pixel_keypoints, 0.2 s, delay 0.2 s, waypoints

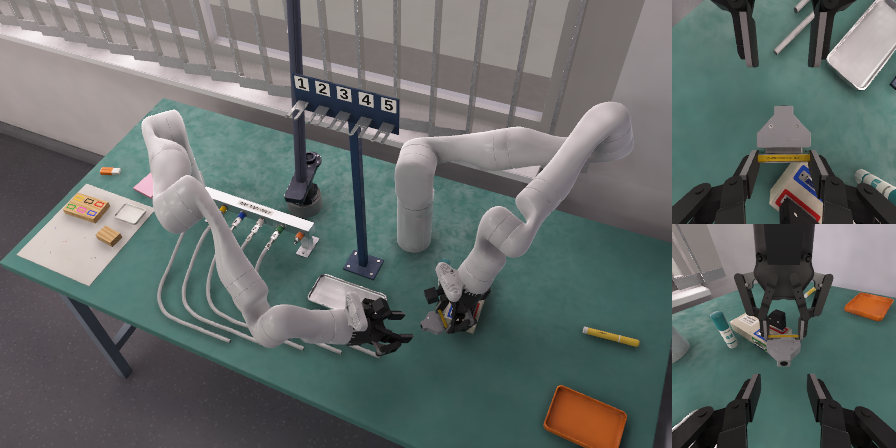R 144 233 1419, 86 8 50, 27 77 -59, 50. L 256 212 1444, -24 64 73, -27 -77 58, 53. Camera 2147, -7 -64 -76

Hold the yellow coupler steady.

R519651501558632501568672501 L630592501605619498615653502
